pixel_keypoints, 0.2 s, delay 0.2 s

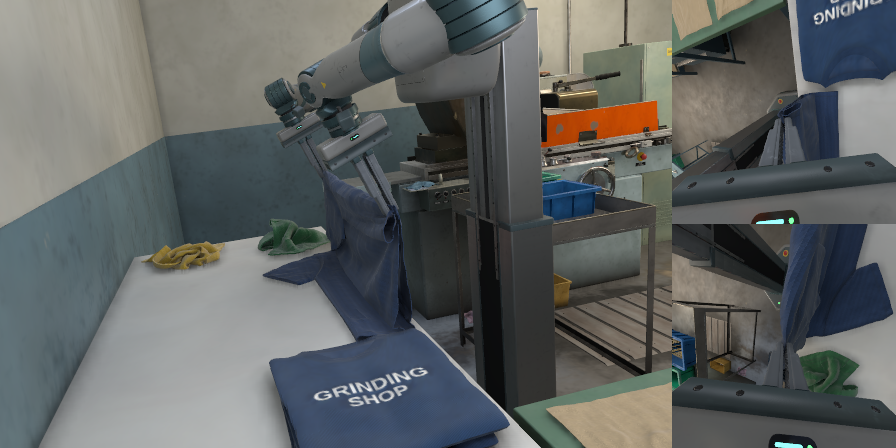R -40 -154 1576, 47 83 29, -85 51 -10, 4. L 99 -33 1005, 47 83 29, -85 52 -10, 6. Base. Camera 1287, -11 -97 -23

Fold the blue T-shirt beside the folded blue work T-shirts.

R458387501480436501476441501 L510418504532505502546493503 B500500500
